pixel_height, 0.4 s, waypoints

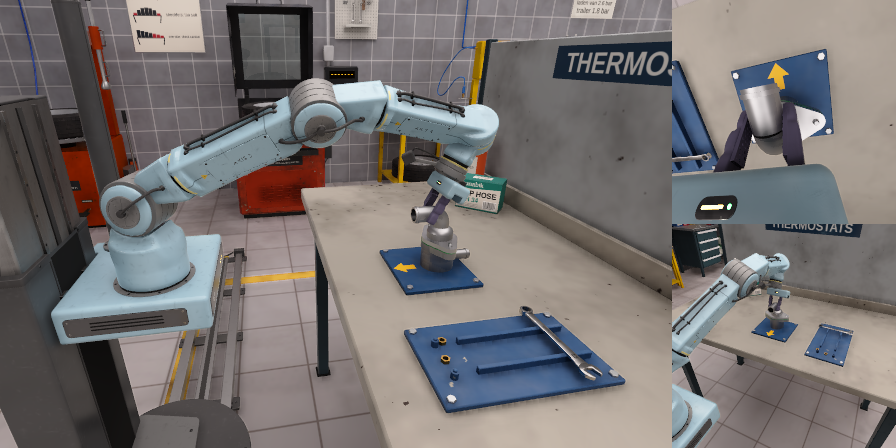R 193 306 790, -45 89 -9, -18 1 98, 33. Base. Camera 440, 0 39 92, 100 0 0

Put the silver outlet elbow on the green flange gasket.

R424212132501500501514
